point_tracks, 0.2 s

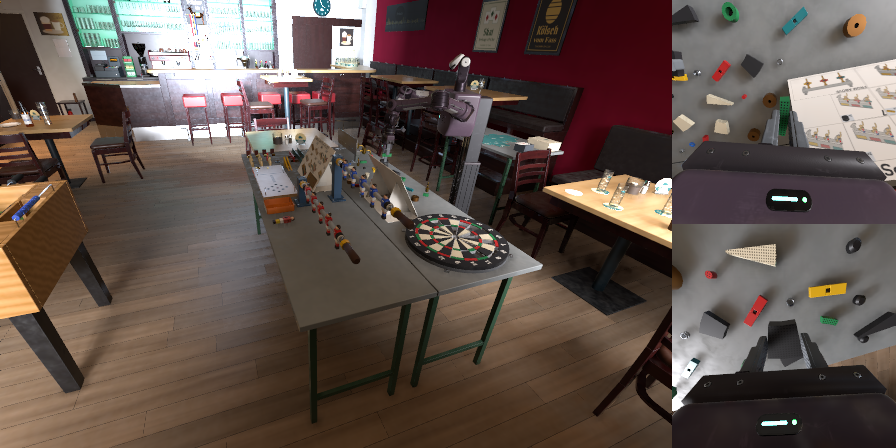R 356 -476 2322, -2 87 50, -5 -50 87, 47. L 329 -457 2026, -2 87 50, 5 50 -87, 13. Base. Camera 852, 2 -87 -50
0: (385.1, 141.9, 2.263)
1: (384.3, 159.7, 2.293)
2: (382.6, 156.8, 2.351)
10: (388.3, 132.7, 1.966)
11: (386.8, 152.4, 2.011)
12: (385.9, 150.8, 2.040)
base: (0.000, 0.000, 0.000)

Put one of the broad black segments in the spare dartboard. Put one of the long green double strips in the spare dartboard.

0: (385.0, 141.9, 2.263)
1: (384.1, 159.4, 2.298)
2: (382.7, 156.9, 2.347)
10: (388.3, 132.7, 1.967)
11: (386.6, 152.0, 2.018)
12: (386.0, 151.1, 2.035)
base: (0.000, 0.005, 0.010)
